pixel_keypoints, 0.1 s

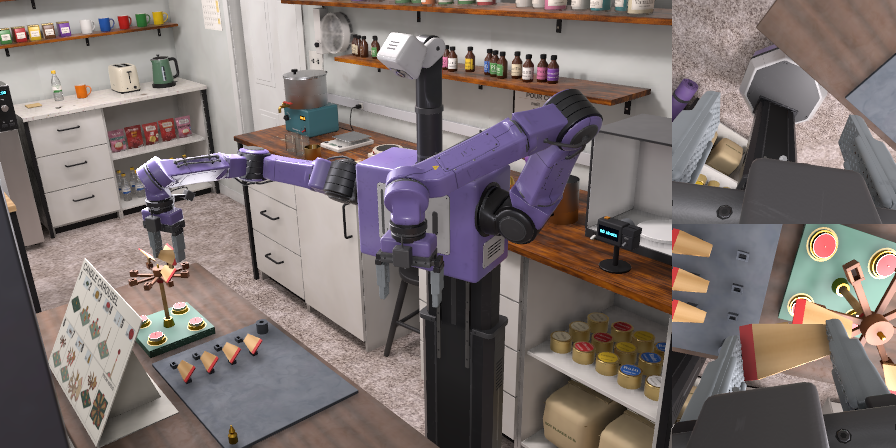R -423 76 1747, 6 92 38, -88 -13 46, 63. L 141 134 1313, 7 92 38, -91 -10 40, 94. Base. Camera 987, -7 -92 -38

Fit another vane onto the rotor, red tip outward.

R332457523351523528326520517 B500500500
